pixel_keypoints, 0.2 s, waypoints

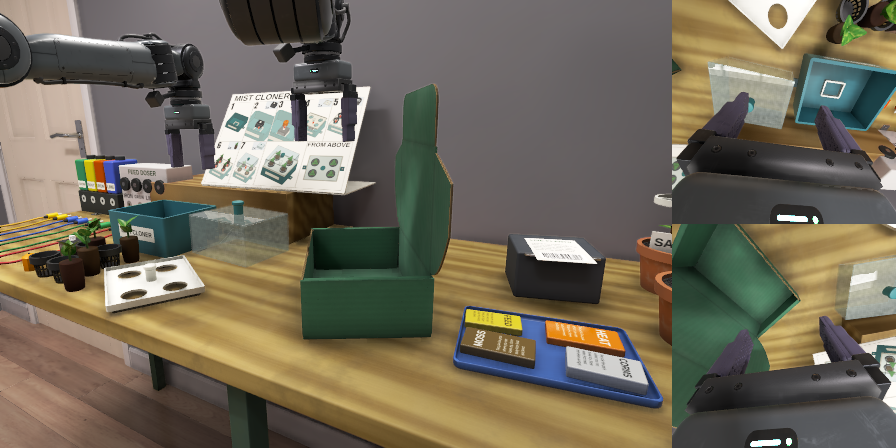R -22 -163 735, 2 97 24, -85 -12 52, 94. L -320 -137 894, 2 97 24, -85 -12 52, 94. Base. Camera 294, -2 -97 -24

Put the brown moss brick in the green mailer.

R487266479509373493469373468 L351324500
